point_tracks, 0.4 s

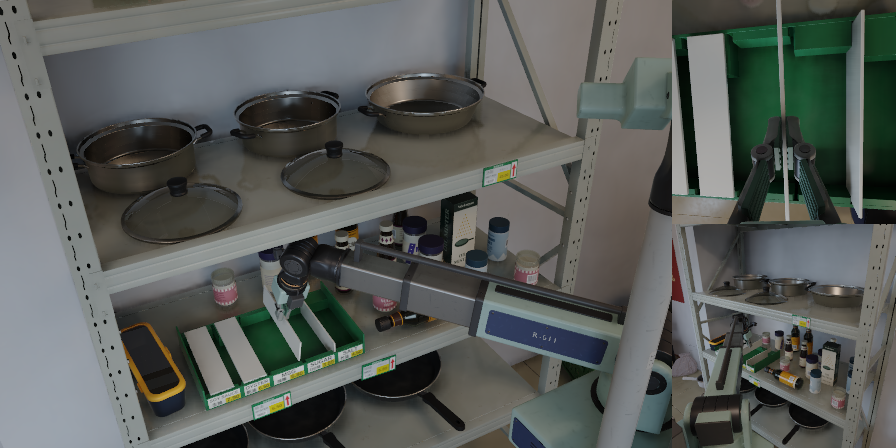R -128 214 1563, -22 64 73, 90 -15 41, 3. Base. Camera 1075, -5 -86 -51
0: (290.2, 283.5, 1.475)
1: (277.0, 313.2, 1.559)
2: (285.9, 311.2, 1.568)
base: (0.000, 0.000, 0.000)

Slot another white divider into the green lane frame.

0: (286.4, 284.9, 1.470)
1: (278.9, 312.6, 1.561)
2: (286.7, 310.1, 1.568)
